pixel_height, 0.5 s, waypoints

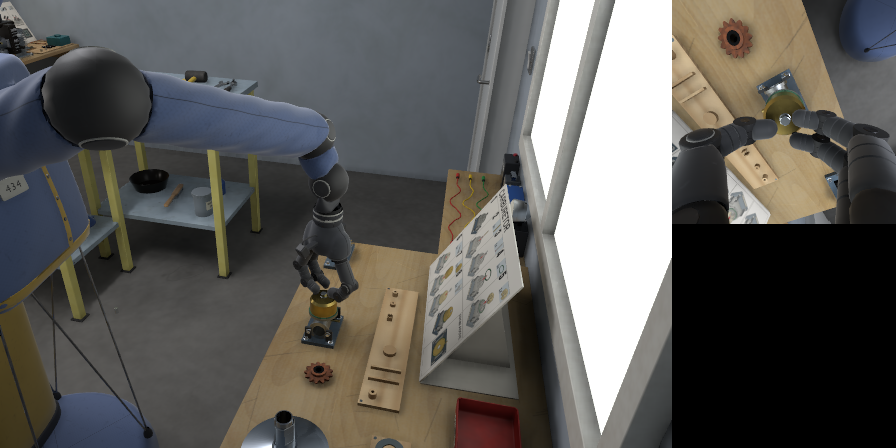R -3 706 941, 0 100 0, -72 0 69, 15, tips 0 -19 159, 15 18 160, -15 18 160. Base. Camera 810, 1 50 87, 100 -2 0

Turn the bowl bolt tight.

R322291104500385500499t500501500i500500500m500499500 B500500500
